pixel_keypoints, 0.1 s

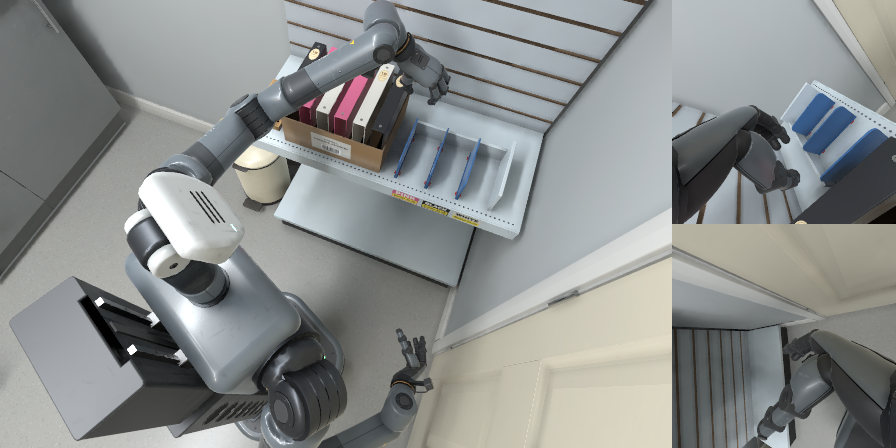R 212 327 1107, -9 -82 56, 60 40 69, 96, tips 17 -13 122, 29 106 123, 6 107 125, -18 107 121. L 213 -325 959, 17 17 97, -89 -39 22, 41, tips 17 -18 124, 26 -76 125, 6 -76 125, -15 -76 121. Base. Camera 1752, 0 -41 -91

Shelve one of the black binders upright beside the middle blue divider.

R581733500 L574233497559282493579292496t500500500i500500500m500500500r500500500 B500500500
